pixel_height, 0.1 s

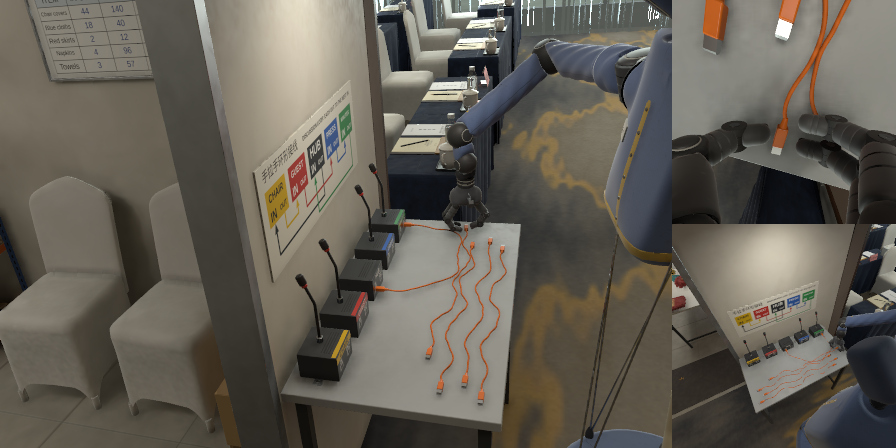R 360 1074 2004, 1 100 7, -100 1 0, 28, tips 0 -26 159, 15 25 160, -15 25 160. Base. Camera 1085, -5 45 89, 99 10 0

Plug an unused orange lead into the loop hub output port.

R465229005500500500500t500500500i500500500m500500500 B500500500
